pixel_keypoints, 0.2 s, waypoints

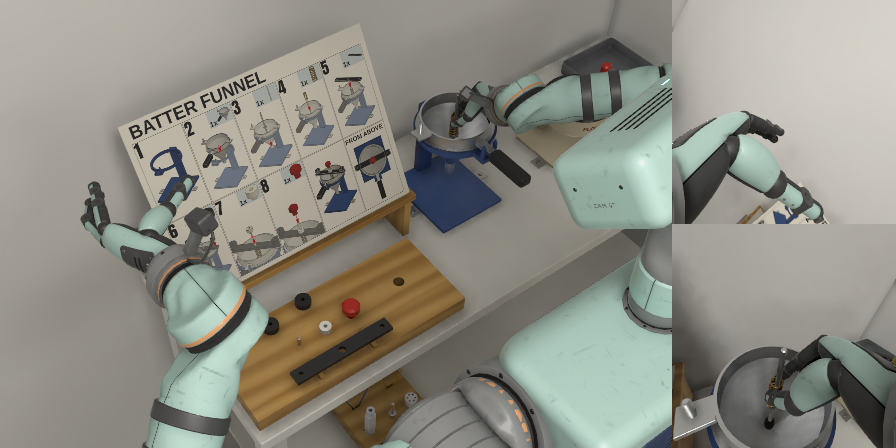R 207 -182 1538, -54 43 72, 27 -73 63, 5, tips 13 27 104, 13 50 106, 6 37 54. L -204 -37 938, 0 -72 70, 99 -10 -11, 81, tips 13 10 103, 18 -89 104, 3 -89 105. Base. Camera 1230, -1 -66 -75

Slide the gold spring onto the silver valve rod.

R666282500618345501620334499t501504499i500495499m500500500 L285576500351438500259453500 B500500500
